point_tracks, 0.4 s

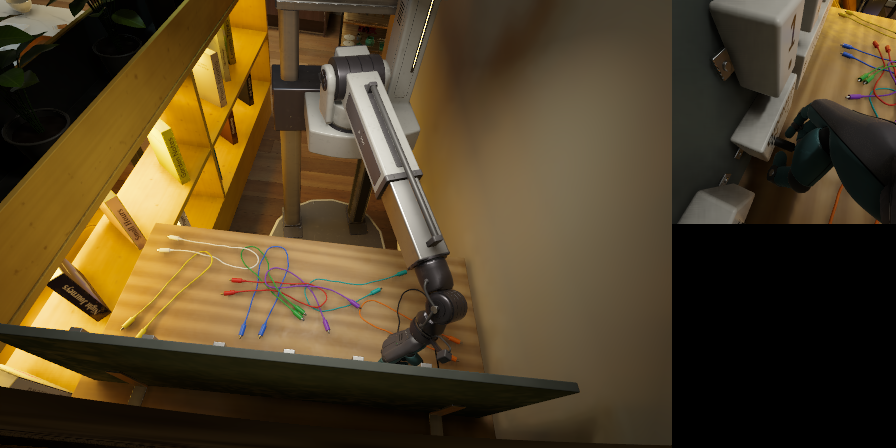R 155 369 802, 16 89 42, -97 7 22, 8, tips 18 28 104, 17 68 105, 6 34 83, -8 30 75, -18 31 67. Base. Camera 899, 9 -58 -81
0: (395.3, 339.3, 0.752)
1: (405.5, 377.0, 0.799)
2: (393.6, 376.7, 0.805)
3: (0.018, 0.028, 0.104)
4: (0.017, 0.068, 0.105)
5: (0.006, 0.034, 0.083)
6: (-0.008, 0.030, 0.075)
7: (-0.018, 0.031, 0.067)
base: (0.000, 0.000, 0.000)

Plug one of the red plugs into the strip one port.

0: (390.3, 327.9, 0.745)
1: (398.8, 367.5, 0.791)
2: (387.2, 366.5, 0.797)
4: (0.017, 0.067, 0.105)
5: (0.007, 0.034, 0.085)
6: (-0.009, 0.031, 0.077)
7: (-0.018, 0.032, 0.071)
